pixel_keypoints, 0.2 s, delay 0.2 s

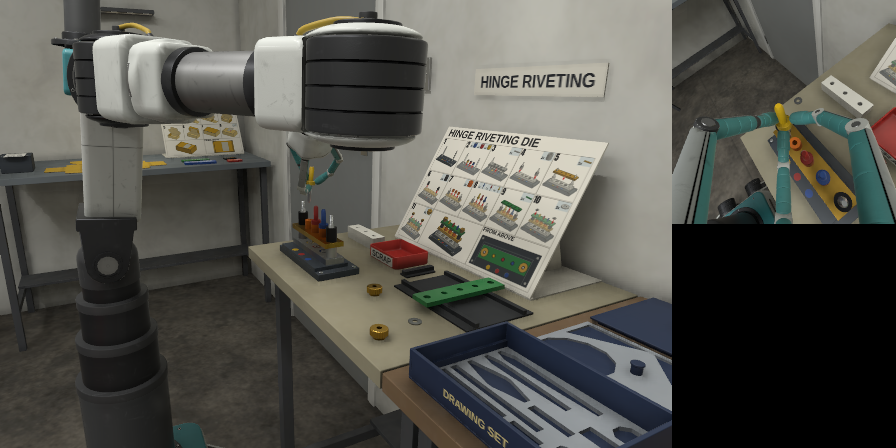R -53 -89 1019, -5 41 91, 68 68 -27, 14, tips 0 -13 199, 12 8 199, -11 6 199. Base. Camera 356, 0 -96 -27

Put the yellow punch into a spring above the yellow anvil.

R471422502470451504476461509t500505499i493494498m506496498 B500500500
